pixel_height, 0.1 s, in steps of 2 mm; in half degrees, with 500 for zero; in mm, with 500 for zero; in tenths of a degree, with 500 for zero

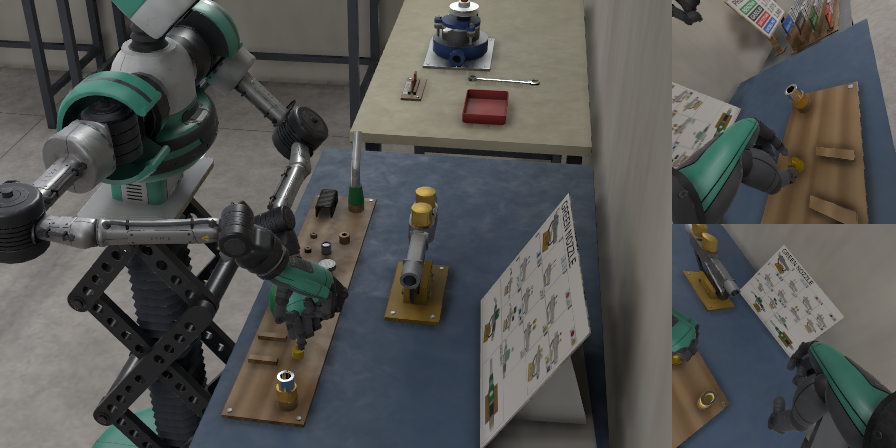R -69 925 1200, 0 100 -1, 97 0 23, 27, tips 16 17 107, 16 76 107, 6 44 74, -10 40 66, -21 39 60. L -107 1119 1397, 3 100 -5, -43 6 90, 10, tips 15 -28 125, 15 -64 126, 6 -44 74, -9 -40 66, -21 -39 60. Base. Camera 1969, -2 53 85, 100 3 0

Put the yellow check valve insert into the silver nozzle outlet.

R310319522500500500501t499500500i500500500m500500500r500500500l500500500 L297340422500500500501t500500500i500499500m500500500r500500500l500500499 B500500500
